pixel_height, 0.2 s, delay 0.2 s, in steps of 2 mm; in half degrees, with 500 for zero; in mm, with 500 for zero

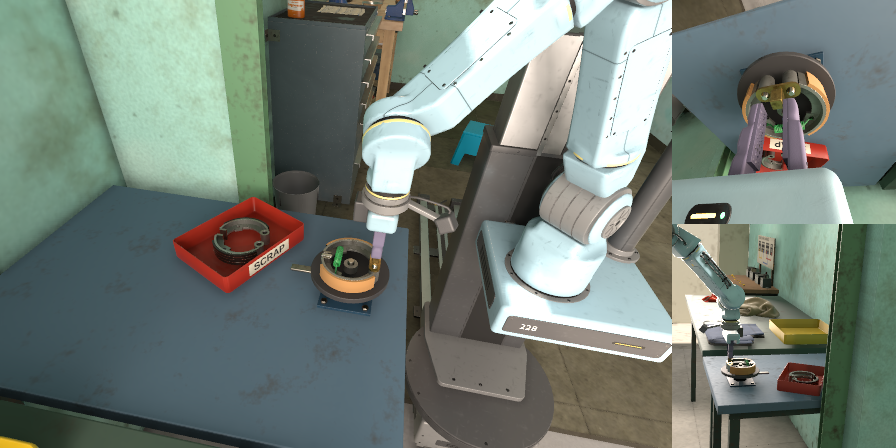R 88 389 450, 0 100 1, -17 1 -98, 18. Camera 1273, 3 61 79, 100 -6 0

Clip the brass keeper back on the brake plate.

R381224471500500500553
